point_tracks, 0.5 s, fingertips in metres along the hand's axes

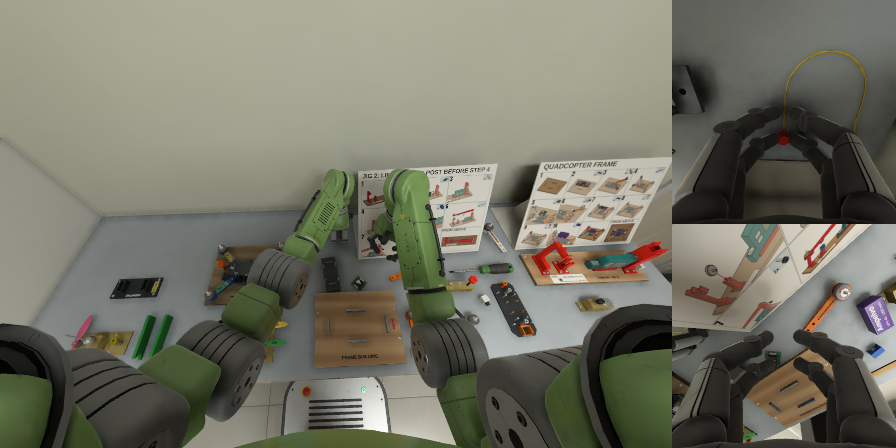R 148 74 713, 0 59 81, 82 46 -33, 21, tips 18 -19 146, 18 19 147, -18 19 147, -18 -19 146. L 6 41 869, 0 59 81, -10 -81 58, 7, tips 18 12 146, 18 -11 147, -18 -14 147, -18 14 147. Base. Head -2 54. Camera 744, 0 -59 -81
0: (393.2, 224.2, 0.616)
1: (379.2, 244.6, 0.720)
2: (391.7, 251.5, 0.706)
3 thumb: (0.018, -0.019, 0.146)
4 index: (0.018, 0.019, 0.147)
5 middle: (-0.018, 0.019, 0.147)
6 ring: (-0.018, -0.019, 0.146)
10: (336.9, 213.8, 0.772)
11: (336.4, 231.4, 0.877)
12: (337.2, 237.6, 0.861)
13 thumb: (0.018, 0.012, 0.146)
14 index: (0.018, -0.011, 0.147)
15 middle: (-0.018, -0.014, 0.147)
16 ring: (-0.018, 0.014, 0.147)
base: (0.000, 0.000, 0.000)
head: (-0.030, 0.938)

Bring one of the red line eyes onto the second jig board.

0: (393.2, 224.2, 0.616)
1: (379.1, 244.6, 0.720)
2: (391.8, 251.5, 0.706)
4 index: (0.018, 0.018, 0.147)
10: (336.9, 213.9, 0.772)
11: (336.5, 232.2, 0.875)
12: (337.1, 236.9, 0.864)
13 thumb: (0.018, 0.006, 0.146)
14 index: (0.018, -0.006, 0.147)
15 middle: (-0.018, -0.014, 0.146)
16 ring: (-0.018, 0.013, 0.147)
